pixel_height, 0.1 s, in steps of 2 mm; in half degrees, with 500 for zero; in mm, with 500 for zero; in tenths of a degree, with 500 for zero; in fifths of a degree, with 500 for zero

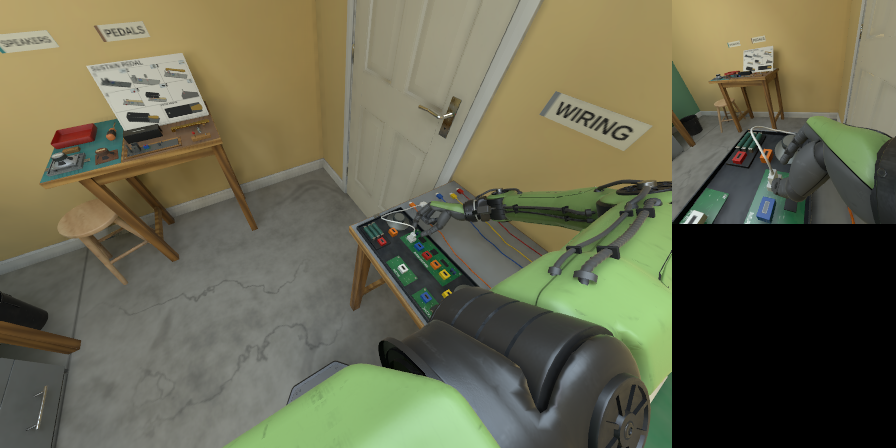R 269 571 434, -58 76 -29, -45 0 89, 12, tips 15 28 124, 16 67 125, 6 43 73, -10 40 66. Base. Head -29 52. Camera 629, 0 78 62, 100 0 0

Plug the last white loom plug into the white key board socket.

R421226033499498502499t500500500i500500500m500500500r500500500 B500500500
